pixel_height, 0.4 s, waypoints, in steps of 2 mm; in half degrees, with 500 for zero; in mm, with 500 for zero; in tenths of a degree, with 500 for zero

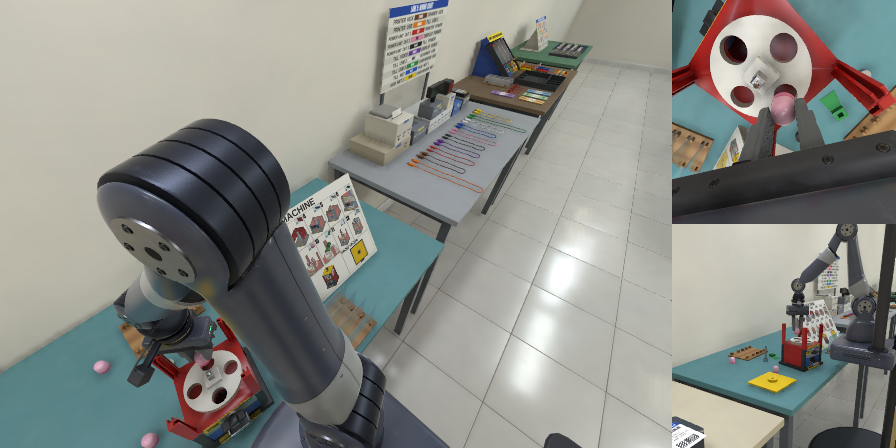R -294 609 224, 1 100 0, -99 1 -11, 25. Base. Camera 1560, 0 70 72, 100 0 0

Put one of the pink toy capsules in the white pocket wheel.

R200355470500500500497 B500500500
